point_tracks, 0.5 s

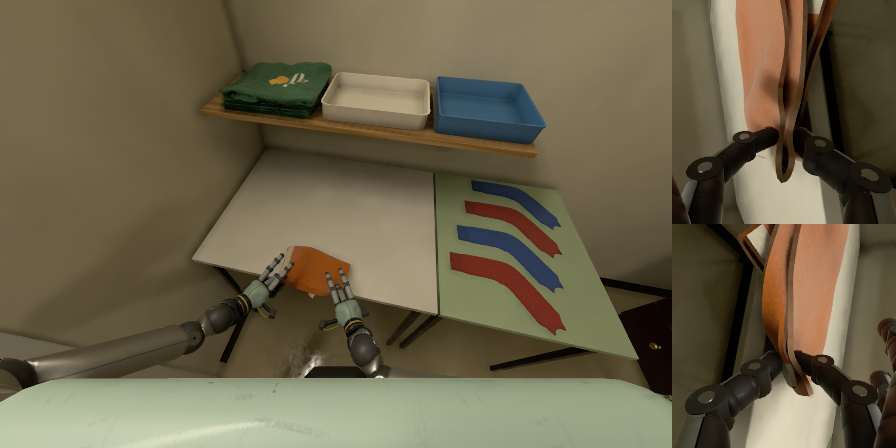R 7 233 802, -29 -40 87, -15 -88 -46, 2, tips 0 -9 145, 23 77 145, 0 11 147, -23 78 145. L -185 196 814, 58 -27 77, -30 81 51, 7, tips 0 13 145, 23 -101 130, 0 -12 147, -23 -103 129. Base. Head 0 53. Camera 1555, 0 -61 -80
0: (349.0, 316.9, 0.698)
1: (337.5, 293.0, 0.807)
2: (336.6, 288.2, 0.797)
3: (0.000, -0.009, 0.145)
4: (0.023, 0.077, 0.145)
5: (0.000, 0.011, 0.147)
6: (-0.023, 0.078, 0.145)
10: (252.7, 296.7, 0.722)
11: (281.3, 281.9, 0.821)
12: (282.7, 276.5, 0.807)
13: (0.000, 0.013, 0.145)
14: (0.023, -0.101, 0.130)
15: (0.000, -0.012, 0.147)
16: (-0.023, -0.103, 0.129)
base: (0.000, 0.000, 0.000)
head: (0.000, 0.918)

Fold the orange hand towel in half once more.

0: (349.0, 316.9, 0.698)
1: (337.4, 292.8, 0.807)
2: (336.6, 288.5, 0.797)
3: (0.000, 0.024, 0.123)
4: (0.023, 0.078, 0.145)
5: (0.000, -0.037, 0.110)
10: (252.6, 296.7, 0.724)
11: (281.4, 281.2, 0.821)
12: (282.4, 277.3, 0.811)
13: (0.000, 0.003, 0.142)
14: (0.023, -0.103, 0.129)
15: (0.000, 0.004, 0.142)
16: (-0.023, -0.102, 0.130)
head: (-0.003, 0.918)
